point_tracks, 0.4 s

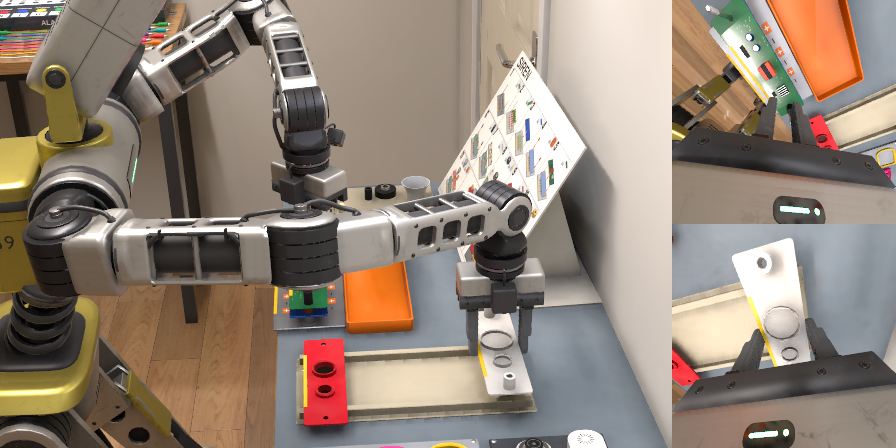R 222 164 1502, 5 88 47, 100 -6 0, 57. L -35 22 1648, 5 88 47, 73 29 -62, 21. Base. Camera 912, -5 -88 -47
0: (498.9, 267.3, 1.445)
1: (469.0, 344.5, 1.502)
2: (525.2, 341.4, 1.502)
10: (306.6, 165.3, 1.592)
11: (321.5, 241.9, 1.636)
12: (302.0, 233.9, 1.661)
base: (0.000, 0.000, 0.000)

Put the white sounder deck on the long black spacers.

0: (499.8, 262.9, 1.443)
1: (472.4, 340.4, 1.499)
2: (523.6, 337.5, 1.499)
10: (327.2, 145.2, 1.705)
11: (339.2, 217.9, 1.748)
12: (322.9, 209.6, 1.776)
